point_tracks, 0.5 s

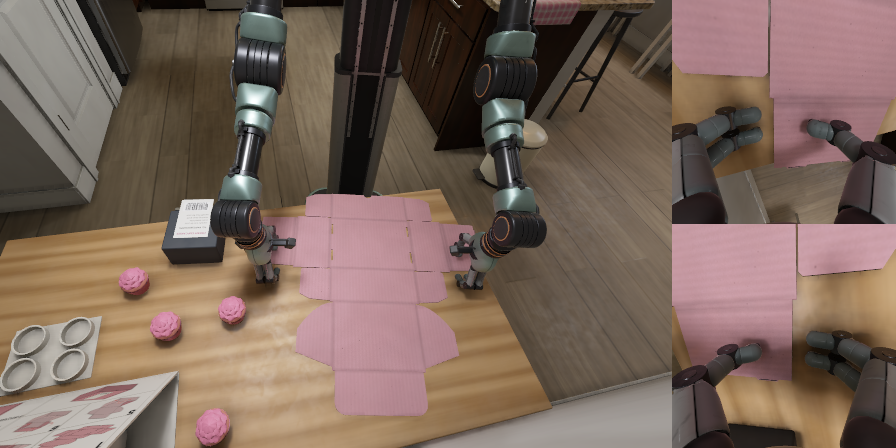R -152 90 812, 13 42 90, -1 91 -42, 43, tips 0 -31 129, 12 30 131, -12 29 130. L 313 109 837, -15 42 90, 1 -91 42, 44, tips 0 31 130, 12 -30 131, -12 -29 130. Base. Camera 1506, 6 -58 -81
0: (256.9, 241.3, 0.704)
1: (274.6, 247.3, 0.826)
2: (272.4, 271.6, 0.799)
3: (0.000, -0.031, 0.129)
4: (0.012, 0.030, 0.131)
5: (-0.012, 0.029, 0.130)
10: (484.0, 249.3, 0.729)
11: (456.2, 253.8, 0.851)
12: (459.9, 277.9, 0.824)
13: (0.000, 0.031, 0.130)
14: (0.012, -0.030, 0.131)
15: (-0.012, -0.029, 0.130)
base: (0.000, 0.000, 0.000)

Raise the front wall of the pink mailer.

0: (258.7, 231.0, 0.722)
1: (275.9, 237.8, 0.844)
2: (273.6, 261.9, 0.817)
3: (0.000, -0.031, 0.130)
4: (0.012, 0.030, 0.130)
5: (-0.012, 0.032, 0.132)
10: (480.6, 238.9, 0.747)
11: (453.7, 244.3, 0.868)
12: (457.3, 268.1, 0.841)
13: (0.000, 0.032, 0.130)
15: (-0.012, -0.031, 0.131)
